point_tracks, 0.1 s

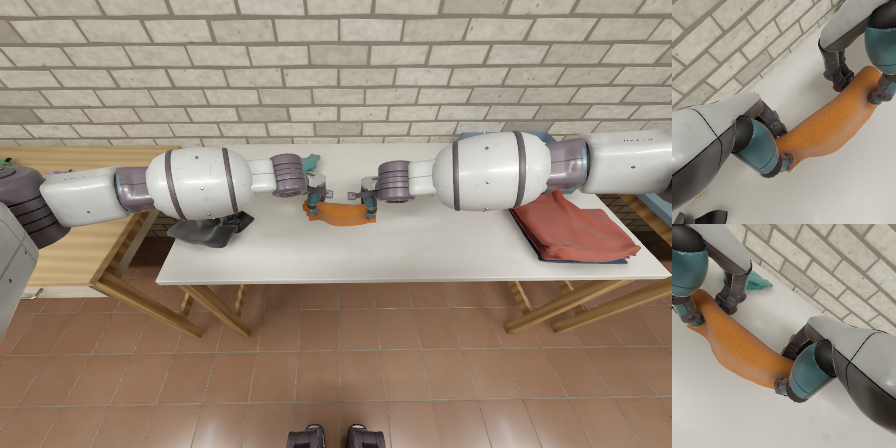R 104 -44 779, -1 62 78, -7 -78 62, 24, tips 22 36 152, 30 79 154, 6 83 154. L -64 -57 789, 1 62 79, -22 77 -60, 23, tips 22 -36 153, 30 -80 154, 6 -81 155. Base. Head 0 52. Camera 1484, 0 -62 -79
0: (371.8, 181.6, 0.685)
1: (368.2, 214.7, 0.766)
2: (366.1, 204.6, 0.793)
3: (0.022, 0.036, 0.152)
4: (0.030, 0.079, 0.154)
5: (0.006, 0.083, 0.154)
10: (312.7, 177.7, 0.695)
11: (313.8, 210.5, 0.776)
12: (317.4, 201.0, 0.802)
13: (0.022, -0.036, 0.153)
14: (0.030, -0.080, 0.154)
15: (0.006, -0.081, 0.155)
base: (0.000, 0.000, 0.000)
head: (-0.001, 0.907)

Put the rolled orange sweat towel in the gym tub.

0: (373.0, 171.7, 0.677)
1: (369.2, 205.8, 0.758)
2: (367.0, 196.7, 0.783)
3: (0.022, 0.038, 0.152)
4: (0.030, 0.077, 0.154)
5: (0.006, 0.081, 0.154)
10: (312.8, 169.0, 0.684)
11: (314.1, 203.0, 0.765)
12: (317.3, 193.9, 0.791)
13: (0.021, -0.037, 0.153)
14: (0.030, -0.079, 0.154)
15: (0.006, -0.080, 0.154)
head: (0.000, 0.907)
